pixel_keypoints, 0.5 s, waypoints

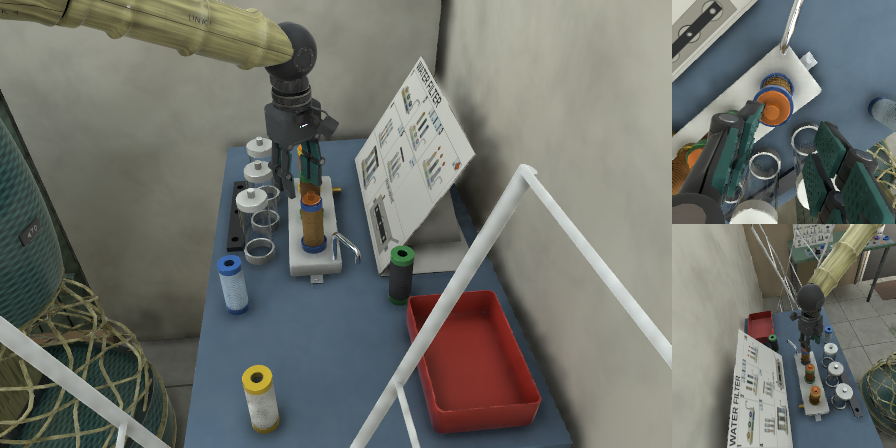R -68 -82 947, 2 77 63, -78 41 -48, 46. Camera 721, -3 -78 -63

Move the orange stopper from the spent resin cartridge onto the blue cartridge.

R470343499488422500459443499
